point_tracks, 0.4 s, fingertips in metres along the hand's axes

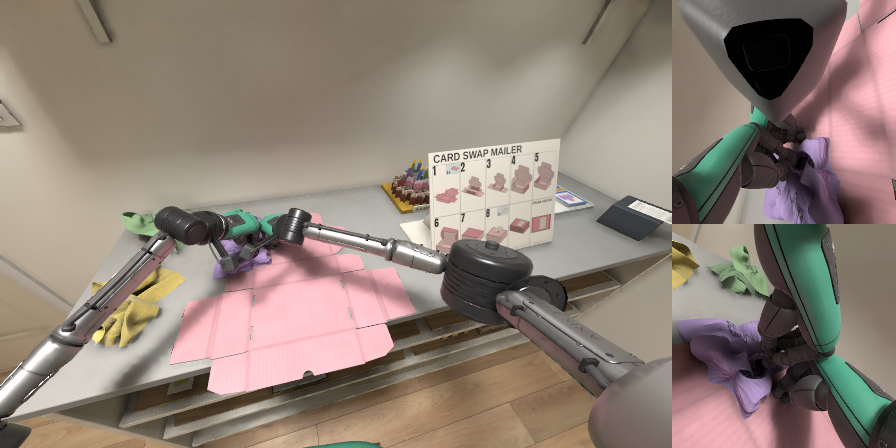R -182 60 652, -12 59 80, -63 -66 40, 0, tips 13 67 113, 20 41 121, 5 40 120, -13 51 122, -27 53 109. L -235 53 610, -22 51 83, -65 56 -51, 0, tips 14 -52 121, 27 -53 126, 5 -38 120, -13 -48 122, -27 -49 109. Base. Head -6 33. Camera 490, 1 -75 -66
0: (266.7, 218.4, 0.556)
1: (273.8, 246.1, 0.648)
2: (270.2, 241.2, 0.656)
3 thumb: (0.013, 0.067, 0.113)
4 index: (0.020, 0.041, 0.121)
5 middle: (0.005, 0.040, 0.120)
6 ring: (-0.013, 0.051, 0.122)
7 little: (-0.027, 0.053, 0.109)
10: (242.5, 219.4, 0.509)
11: (244.9, 244.7, 0.604)
12: (251.1, 240.2, 0.615)
13 thumb: (0.014, -0.052, 0.121)
14 index: (0.027, -0.053, 0.126)
15 middle: (0.005, -0.038, 0.120)
16 ring: (-0.013, -0.048, 0.122)
17 little: (-0.027, -0.049, 0.109)
base: (0.000, 0.000, 0.000)
head: (-0.102, 0.579)

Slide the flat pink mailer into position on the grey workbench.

0: (269.2, 225.0, 0.572)
1: (276.6, 251.4, 0.663)
2: (273.1, 246.7, 0.671)
3 thumb: (0.018, 0.076, 0.108)
4 index: (0.019, 0.032, 0.116)
5 middle: (0.005, 0.042, 0.121)
10: (242.8, 219.0, 0.514)
11: (245.0, 244.5, 0.608)
12: (251.3, 240.1, 0.618)
13 thumb: (0.017, -0.062, 0.117)
14 index: (0.020, -0.036, 0.120)
15 middle: (0.005, -0.042, 0.123)
16 ring: (-0.013, -0.047, 0.122)
head: (-0.099, 0.579)
